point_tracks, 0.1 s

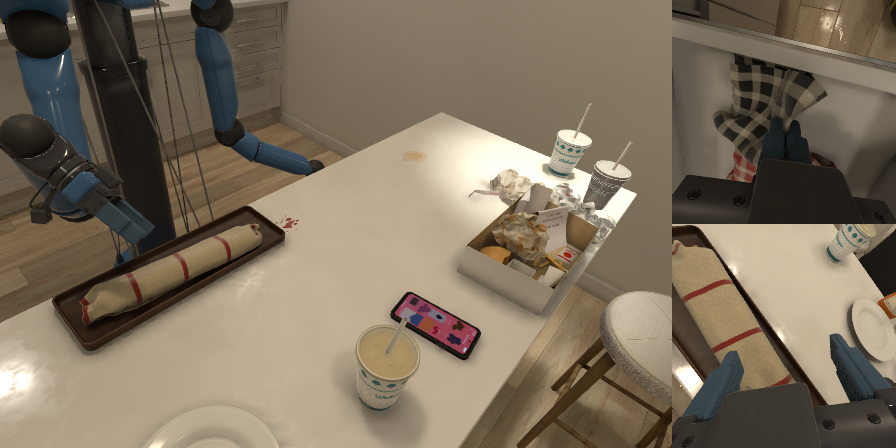R -339 13 751, 69 68 25, 26 8 -96, 94. L -50 4 1651, 11 88 47, -73 -24 64, 6. Base. Camera 1560, 9 -77 -63
0: (80.4, 181.7, 0.722)
1: (143.9, 227.3, 0.806)
2: (132.6, 233.8, 0.697)
10: (317.6, 195.4, 1.595)
11: (319.3, 223.2, 1.659)
12: (324.2, 224.8, 1.643)
base: (0.000, 0.000, 0.000)

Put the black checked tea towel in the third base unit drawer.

0: (80.4, 181.8, 0.722)
1: (143.9, 227.3, 0.806)
2: (132.5, 233.8, 0.697)
10: (314.5, 196.8, 1.610)
11: (316.3, 224.1, 1.675)
12: (320.8, 225.7, 1.660)
